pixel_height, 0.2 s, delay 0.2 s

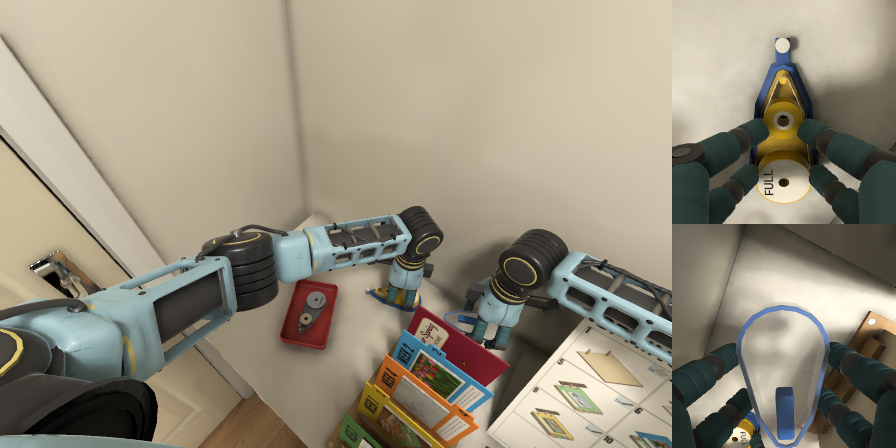R 276 591 256, -1 100 0, -26 0 -97, 53, tips 19 -35 130, 19 34 131, -19 29 131, -19 -28 131. L 144 650 357, 0 100 0, 24 0 97, 17, tips 19 16 130, 19 -17 130, -19 -25 131, -19 25 130. Base. Camera 676, 0 75 66, 100 0 0

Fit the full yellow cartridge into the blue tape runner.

R478323085500500500485t500523495i500464486m500466486r500536484 L398292023500500500485t500490496i499516494m499520494r499480494 B500500500
